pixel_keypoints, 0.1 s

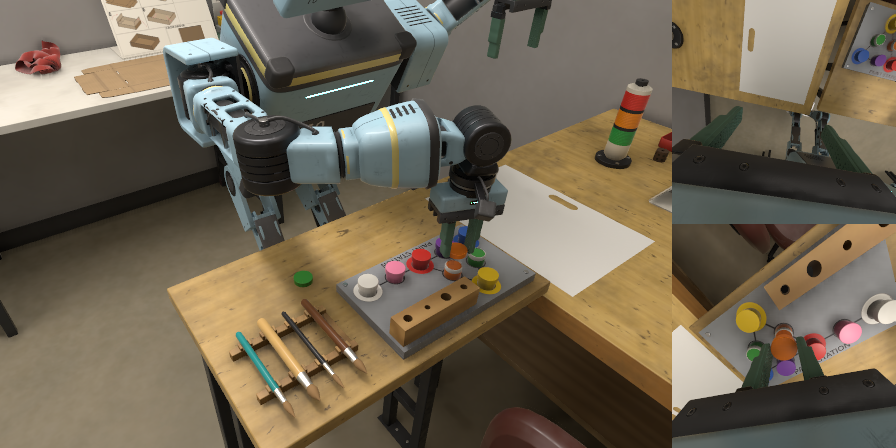R 208 39 836, -1 81 59, -97 14 -20, 34. L 354 -354 971, 0 80 59, -83 34 -45, 110. Base. Camera 610, 0 -80 -59

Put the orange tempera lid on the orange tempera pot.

R630456512629540510606546513 L690140500 B500500500
